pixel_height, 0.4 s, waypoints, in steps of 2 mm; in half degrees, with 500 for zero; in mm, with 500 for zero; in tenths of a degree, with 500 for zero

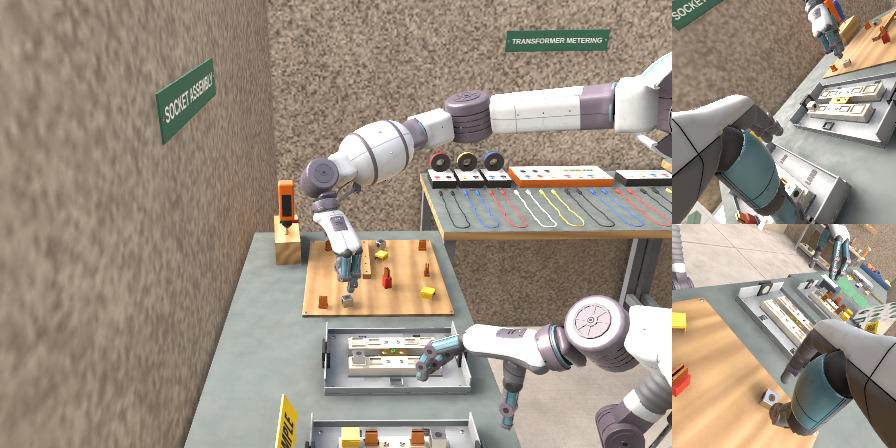R 14 667 1153, 0 100 1, 36 1 -93, 17, tips 21 32 153, 23 84 155, 9 54 93. L 203 621 708, -31 95 6, 80 30 -52, 119, tips 21 14 152, 30 -130 154, 6 -130 154. Base. Camera 1592, -1 41 91, 100 1 0

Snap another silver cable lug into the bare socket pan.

R347295442500499500501t500500500i500500500m500500500 L466392485i500500500m500500500 B500500500
